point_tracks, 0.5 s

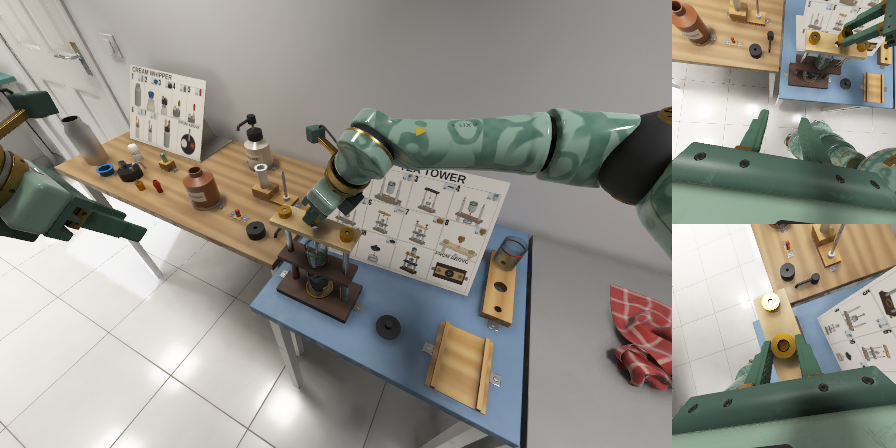R -39 -22 548, -42 39 82, 56 -60 57, 31. L -286 1 382, 29 32 90, 82 40 -41, 42. Base. Head -4 45. Camera 662, 0 -70 -71
0: (341.6, 179.0, 0.449)
1: (306.4, 219.2, 0.533)
2: (322.3, 203.9, 0.562)
10: (2.0, 183.6, 0.274)
11: (134.5, 232.8, 0.370)
12: (110.5, 214.5, 0.395)
base: (0.000, 0.000, 0.000)
head: (-0.068, 0.794)

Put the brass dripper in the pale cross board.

0: (341.3, 180.8, 0.453)
1: (308.0, 219.0, 0.539)
2: (320.7, 206.7, 0.563)
10: (1.7, 183.8, 0.274)
11: (134.4, 233.0, 0.370)
12: (110.4, 214.7, 0.395)
head: (-0.065, 0.795)
